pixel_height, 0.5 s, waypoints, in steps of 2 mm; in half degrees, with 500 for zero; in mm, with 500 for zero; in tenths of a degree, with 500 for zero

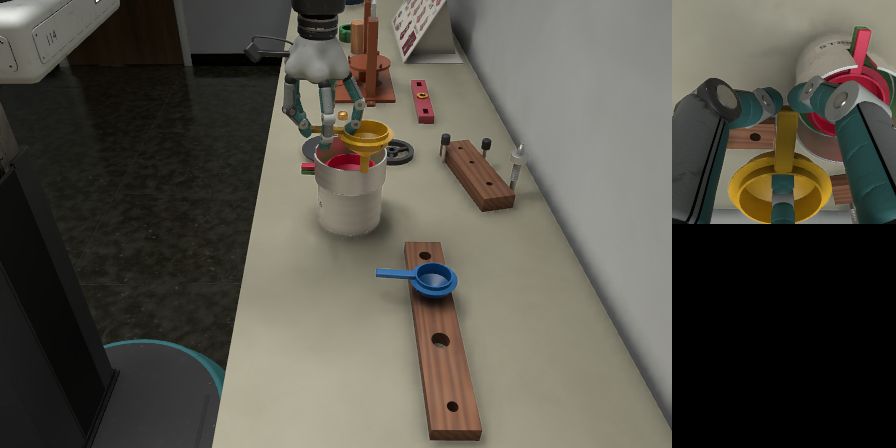R -35 420 816, -5 100 -4, 82 6 57, 67, tips 0 -15 147, 17 -5 148, 32 45 146, -33 43 148, -53 -17 146. Base. Camera 1413, 0 61 80, 100 0 0

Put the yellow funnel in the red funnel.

R303105497501502501486t500506497i487505493m500501500r511487497l499500500 B500500500
